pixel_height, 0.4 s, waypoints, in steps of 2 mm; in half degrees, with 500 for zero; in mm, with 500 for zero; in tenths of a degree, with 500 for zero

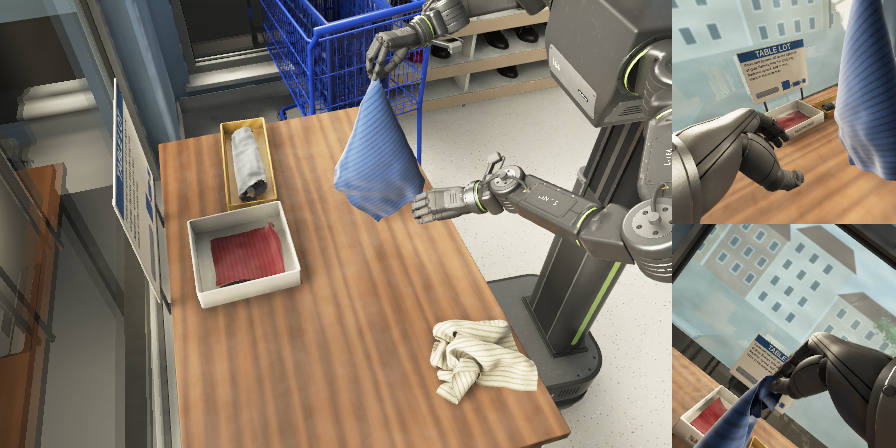R 63 644 1008, -53 79 -33, -73 -61 -30, 0, tips 12 30 106, 16 42 105, 2 40 106, -11 39 102, -23 40 91. L 173 843 817, -20 85 48, 98 17 11, 42, tips 13 -12 104, 18 -67 105, 3 -67 105, -11 -67 102, -24 -68 92. Base. Camera 1906, -2 74 68, 100 3 0

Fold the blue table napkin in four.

R376073632500500500500t504526489i500486494m502492495r500501500l500500500 L431203532500500500501t500500500i500500500r500500500l500500500 B500500500
